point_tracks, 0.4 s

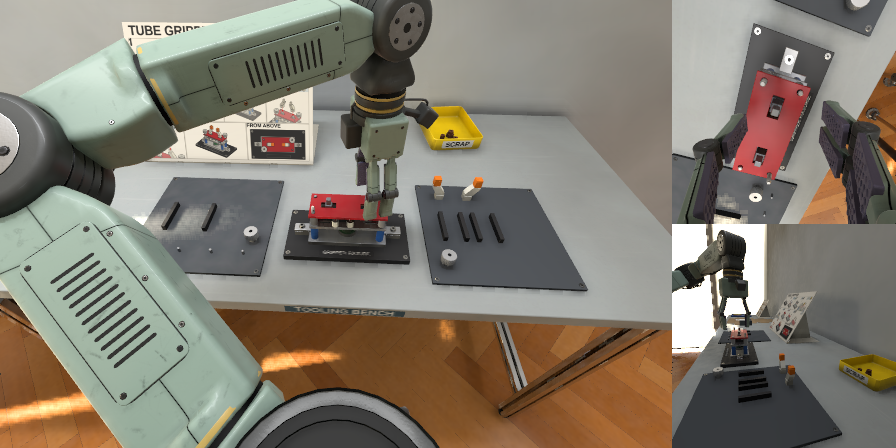R 55 -52 515, 0 68 74, 26 71 -65, 70. Base. Camera 1320, 0 -68 -73
0: (375.6, 124.8, 0.426)
1: (360.0, 174.4, 0.544)
2: (377.9, 210.1, 0.485)
base: (0.000, 0.000, 0.000)

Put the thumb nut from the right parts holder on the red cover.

0: (438.4, 144.0, 0.413)
1: (394.2, 198.9, 0.517)
2: (447.9, 219.5, 0.486)
